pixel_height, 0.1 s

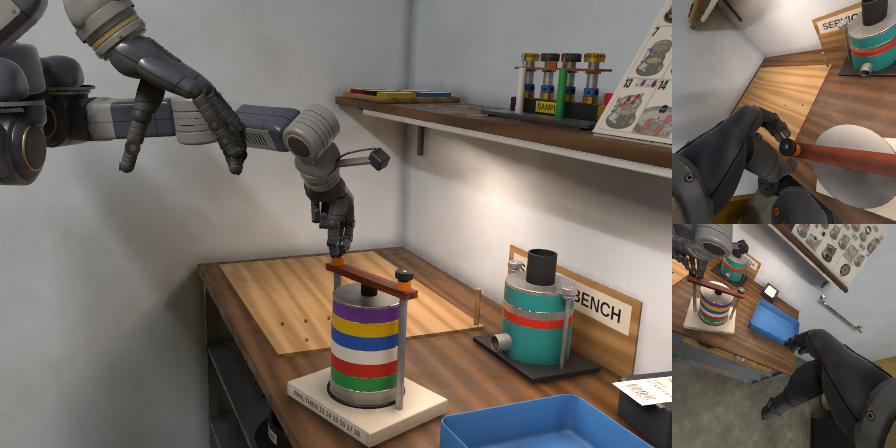R -171 115 756, 0 100 0, 99 0 17, 96, tips 15 -12 123, 21 106 124, 4 106 125, -13 107 122, -28 104 102. L 8 317 1141, 0 100 0, -26 0 -97, 33, tips 15 -23 124, 24 -71 125, 6 -70 126, -10 -40 66, -21 -39 59. Base. Camera 589, 0 24 97, 100 -2 0

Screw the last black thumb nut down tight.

R181160474500500500500t500500500 L337245271500500500501t500500500i500501500m500500500r500500500l500500500 B500500500
